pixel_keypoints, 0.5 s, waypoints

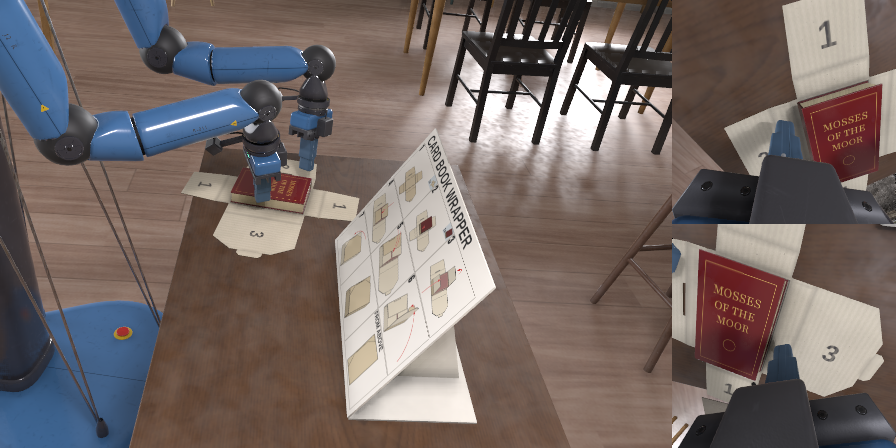R -147 -59 1256, -7 69 72, 34 69 -64, 0. L -65 -133 1394, -12 89 45, -53 32 -78, 0. Base. Camera 749, 11 -81 -58

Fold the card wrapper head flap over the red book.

R410358521412430513418435517 L516352477506429488517427483 B500500500
